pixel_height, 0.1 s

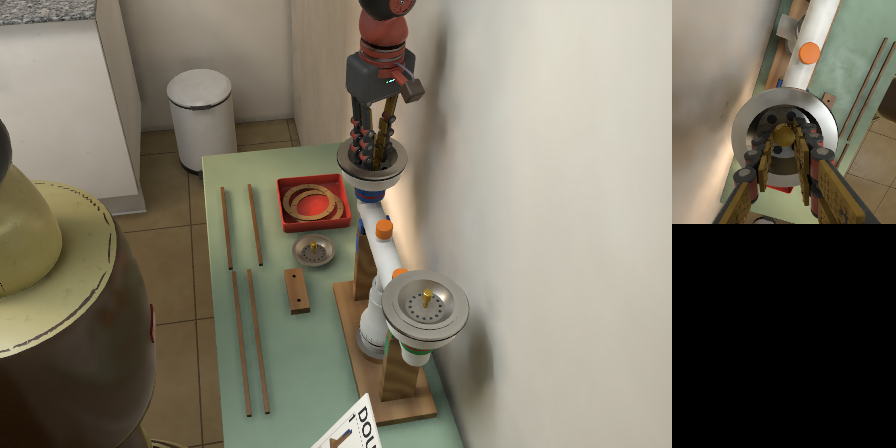R 76 682 838, -1 100 0, -84 -1 -54, 22. Camera 1011, 2 71 70, 100 -2 0

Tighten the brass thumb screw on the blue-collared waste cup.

R372152329499558500492
